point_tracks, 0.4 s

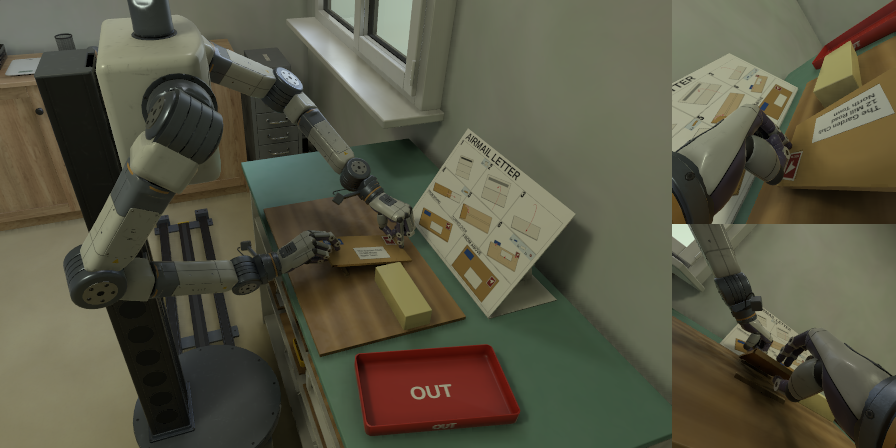R -15 69 1230, 79 22 57, 48 -80 -36, 22, tips 15 29 123, 23 66 125, 6 67 125, -10 40 65, -21 39 59. L 172 52 1316, 30 90 32, -68 -2 73, 0, tips 22 -44 80, 17 -48 124, 6 -44 75, -10 -41 66, -22 -39 59. Base. Camera 854, 2 -80 -60
0: (287.8, 241.2, 1.161)
1: (324.9, 257.5, 1.237)
2: (333.0, 244.2, 1.222)
3: (0.015, 0.029, 0.123)
4: (0.023, 0.066, 0.125)
5: (0.006, 0.067, 0.125)
6: (-0.010, 0.040, 0.065)
7: (-0.021, 0.039, 0.059)
10: (387.7, 201.3, 1.278)
11: (397.1, 242.6, 1.324)
12: (403.0, 243.0, 1.309)
13: (0.022, -0.044, 0.080)
14: (0.017, -0.048, 0.124)
15: (0.006, -0.044, 0.075)
16: (-0.010, -0.041, 0.066)
17: (-0.022, -0.039, 0.059)
base: (0.000, 0.000, 0.000)

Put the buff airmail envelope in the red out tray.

0: (287.4, 241.8, 1.161)
1: (325.2, 257.0, 1.237)
2: (332.4, 244.7, 1.223)
3: (0.015, 0.030, 0.124)
4: (0.023, 0.064, 0.125)
5: (0.006, 0.064, 0.125)
10: (387.7, 201.4, 1.279)
11: (397.0, 242.7, 1.324)
12: (402.9, 243.1, 1.309)
14: (0.017, -0.048, 0.125)
15: (0.007, -0.044, 0.075)
